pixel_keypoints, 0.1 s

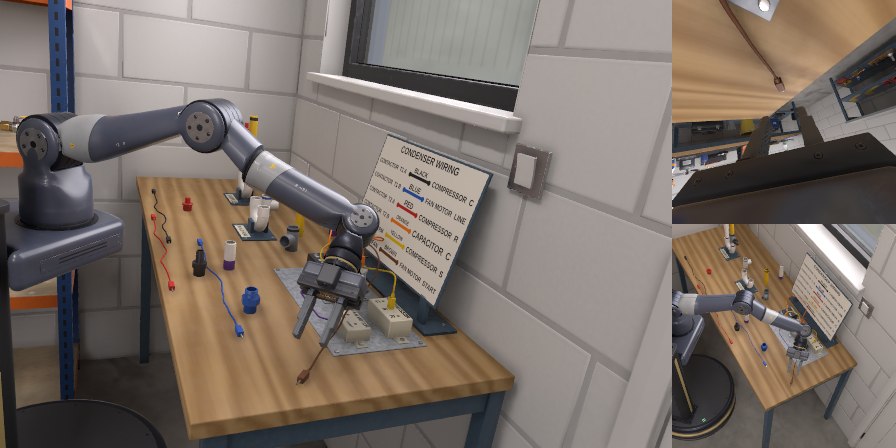R -41 184 893, -36 80 -47, 92 22 -34, 38. Base. Camera 517, 12 -95 -30

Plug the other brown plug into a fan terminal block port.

R498592496456677492488692493 B500500500
